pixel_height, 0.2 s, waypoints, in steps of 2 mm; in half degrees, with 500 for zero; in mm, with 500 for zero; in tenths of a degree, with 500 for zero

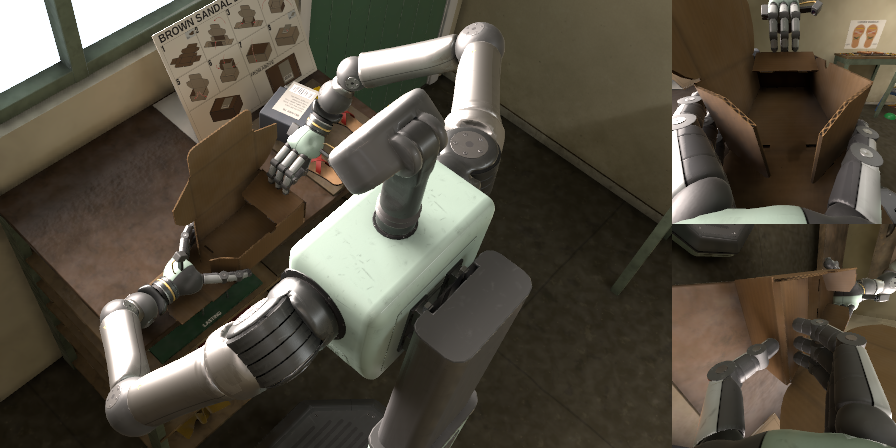R -2 1418 1117, -45 72 -52, -49 -69 -54, 16, tips 0 -15 142, 23 18 145, 0 19 145, -23 18 145. L -140 1475 966, 66 5 75, 74 9 -66, 126, tips 0 86 139, 23 -85 141, 0 -80 144, -23 -77 145. Base. Camera 2348, 7 81 58, 100 -8 0

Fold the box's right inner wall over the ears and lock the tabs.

R282183465500500500517t500486505i500504502m500503502r500504502 L220250433505500494500t500498501i500501501m500502501r500499500 B500500500
